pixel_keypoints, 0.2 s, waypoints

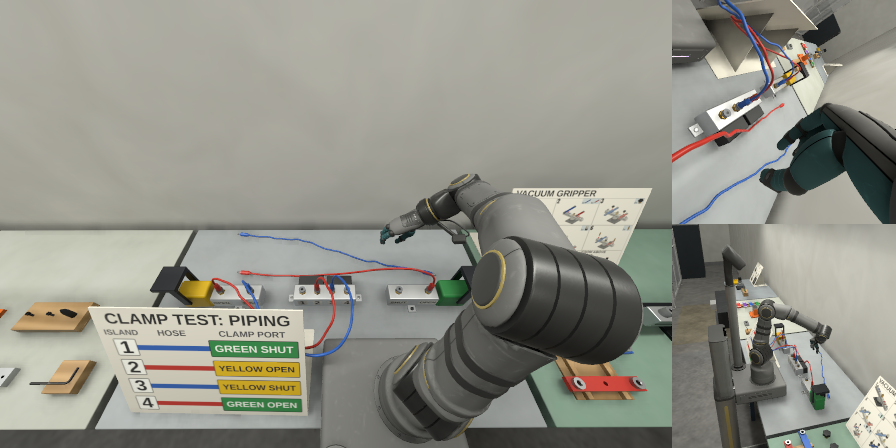R 147 46 602, -14 51 85, -98 4 -18, 16, tips 13 19 104, 13 59 105, 5 36 62. Base. Camera 700, 0 -66 -75

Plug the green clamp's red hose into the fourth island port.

R541488477535517491520523484t500500500i500500500m500500499 B501500500
